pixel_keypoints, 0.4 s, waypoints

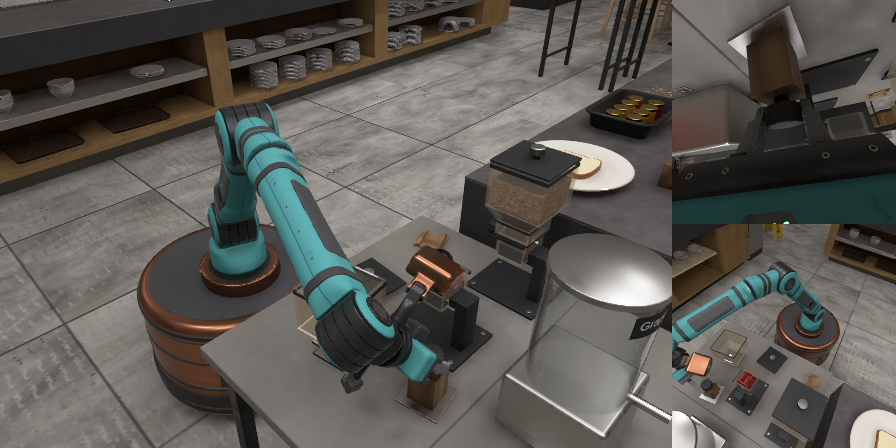R 155 219 860, 58 34 74, -61 -42 67, 40. Camera 752, -3 -84 -54

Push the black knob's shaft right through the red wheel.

R556669491605704496582676488
